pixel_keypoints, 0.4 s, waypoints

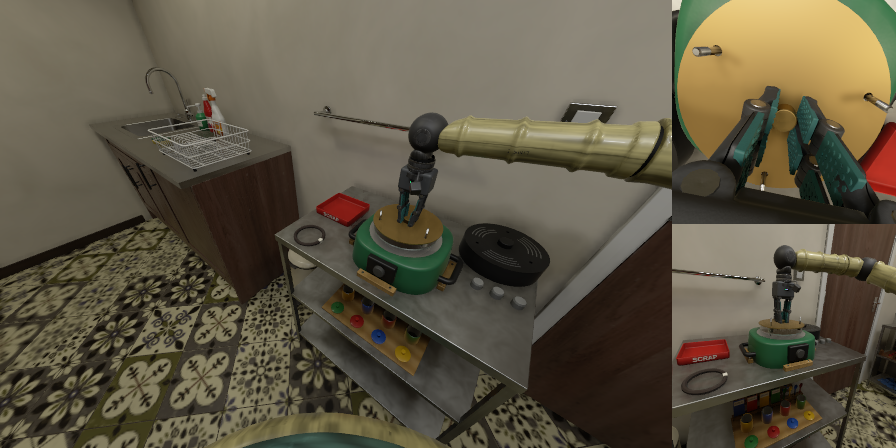R 212 -23 654, 0 80 60, -79 -37 49, 20. Camera 529, 0 -80 -60

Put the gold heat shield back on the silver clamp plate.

R580430500582492491562481508
